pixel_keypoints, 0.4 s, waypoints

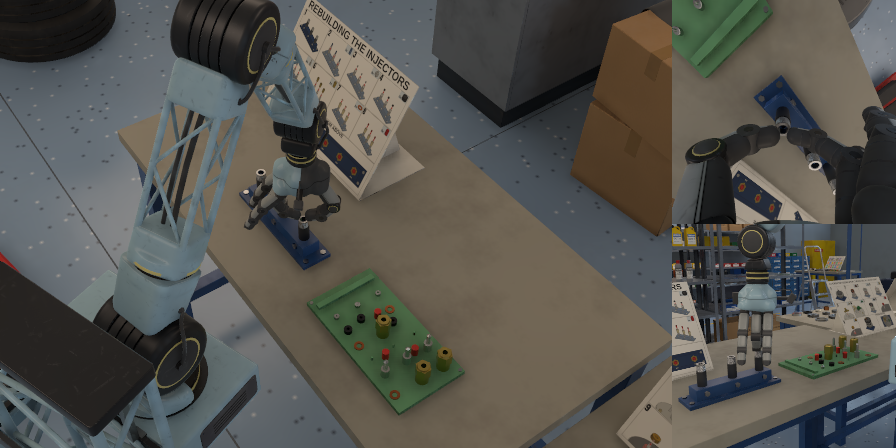R -70 -15 1805, -1 65 76, -100 -8 5, 8, tips 0 -17 158, 30 108 170, 0 14 160, -30 107 170. Camera 1434, 0 -67 -74

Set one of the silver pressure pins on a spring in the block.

R479445480487506481470505480t500497500i500516488m500503500r500517488
